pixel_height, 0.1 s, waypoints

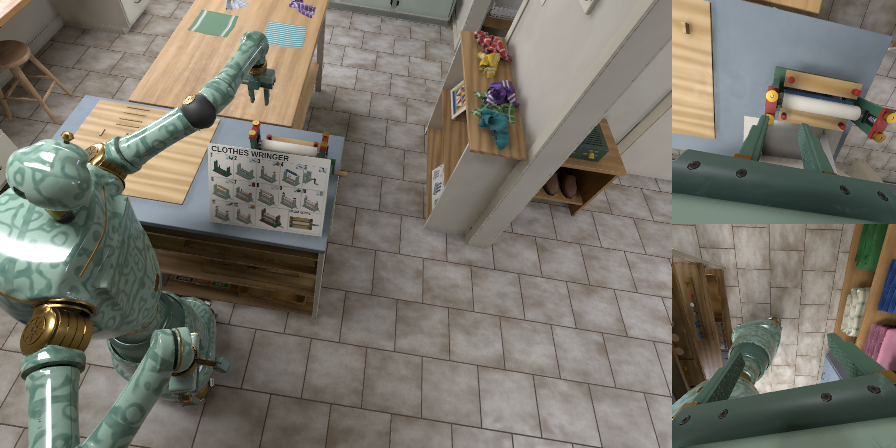R -243 947 179, 1 100 0, 12 0 -99, 110. L -192 903 1085, 0 100 0, 98 0 -17, 40. Base. Camera 1219, 7 84 54, 100 -9 0

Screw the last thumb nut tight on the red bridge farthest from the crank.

R195372273500500501500 L259098320500494499500 B500500500
